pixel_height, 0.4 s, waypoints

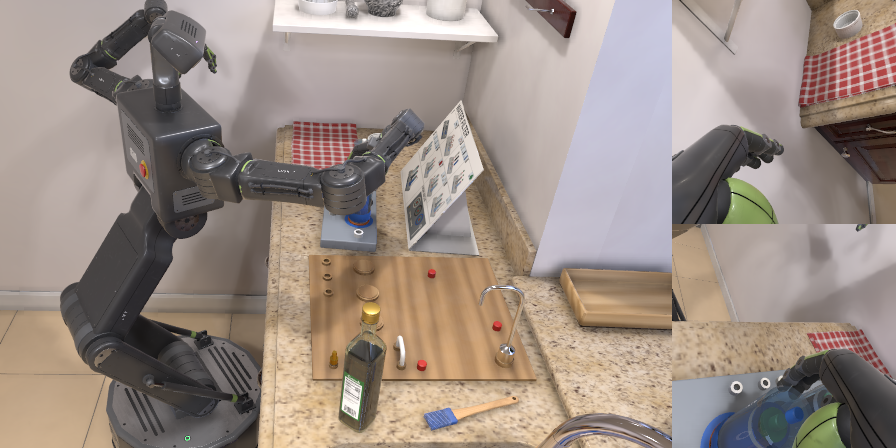R 130 861 1460, -1 100 0, -71 -1 70, 66, tips 14 6 125, 23 87 126, 6 87 126, -10 41 66, -21 40 59. L -388 772 1909, 1 100 0, -83 0 -55, 96, tips 15 12 123, 21 -106 124, 4 -106 125, -13 -107 122, -28 -104 102. Base. Camera 1022, 4 57 82, 100 -7 0

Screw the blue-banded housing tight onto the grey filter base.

R362178161500500499494t501504500i500496500m500495500r500500500l500500500 L195071250 B500500500
